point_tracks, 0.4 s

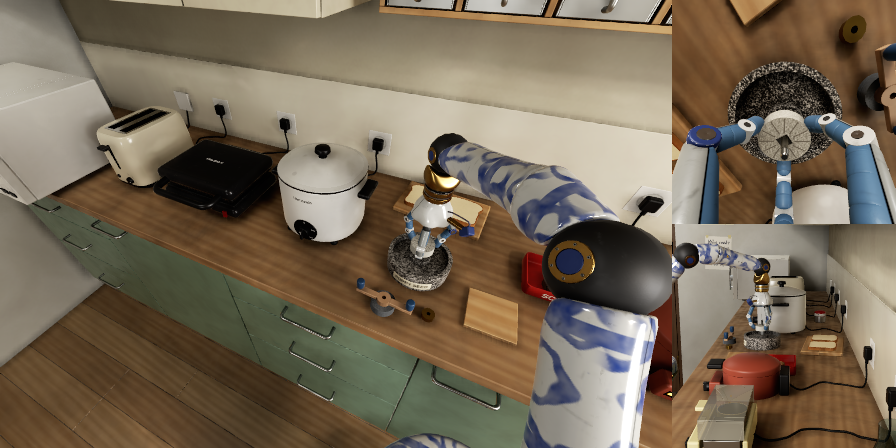R 215 49 733, 1 73 69, -100 7 -6, 51, tips 0 -33 145, 29 17 146, -29 17 146. Base. Camera 628, 0 -73 -69
0: (432.7, 205.7, 0.651)
1: (436.3, 241.9, 0.735)
2: (408.1, 244.0, 0.731)
3: (0.000, -0.033, 0.145)
4: (0.029, 0.017, 0.146)
5: (-0.029, 0.017, 0.146)
base: (0.000, 0.000, 0.000)

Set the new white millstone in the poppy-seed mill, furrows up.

0: (432.2, 207.2, 0.652)
1: (433.0, 243.3, 0.737)
2: (410.5, 245.0, 0.733)
3: (0.000, -0.012, 0.137)
4: (0.002, 0.001, 0.132)
5: (-0.002, 0.001, 0.132)
